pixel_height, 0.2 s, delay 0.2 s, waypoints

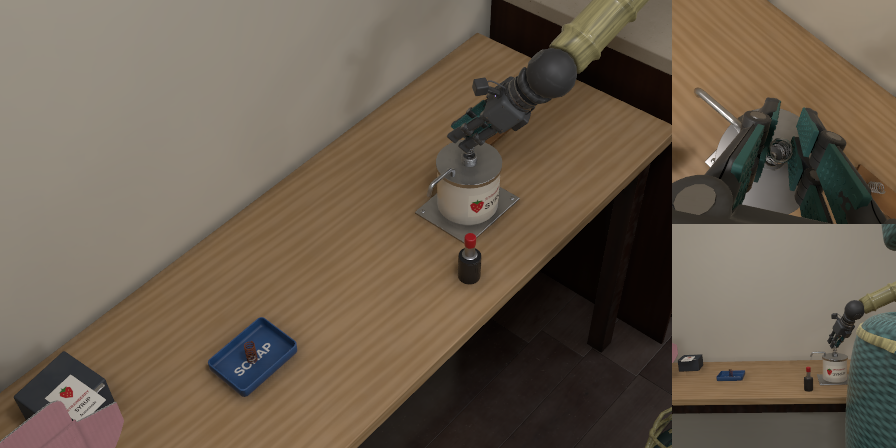R 156 1303 1436, -62 76 20, 31 0 95, 20. Base. Camera 1502, -5 73 68, 100 7 0

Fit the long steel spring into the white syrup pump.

R464136191500500500490 B500500500
